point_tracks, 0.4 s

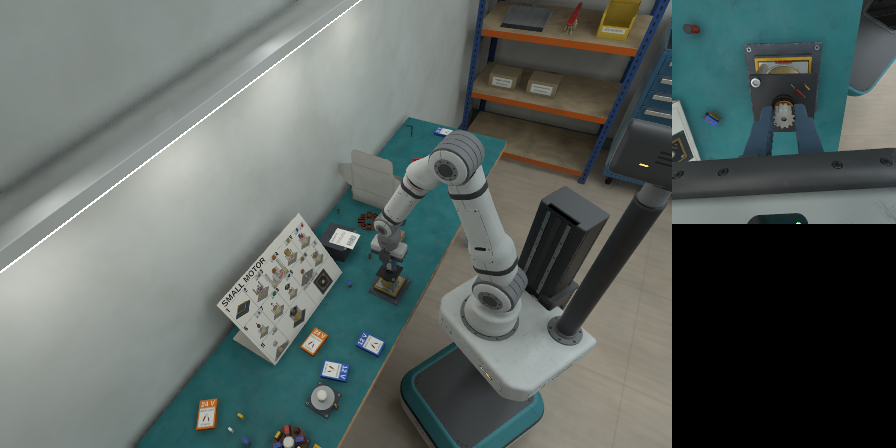R 184 143 1387, 12 66 74, 87 29 -40, 21. Base. Camera 1273, -11 -66 -74
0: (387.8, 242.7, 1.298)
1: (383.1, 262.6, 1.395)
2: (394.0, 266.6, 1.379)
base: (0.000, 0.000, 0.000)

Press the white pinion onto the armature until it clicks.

0: (387.9, 242.9, 1.299)
1: (381.8, 262.4, 1.398)
2: (395.4, 267.3, 1.378)
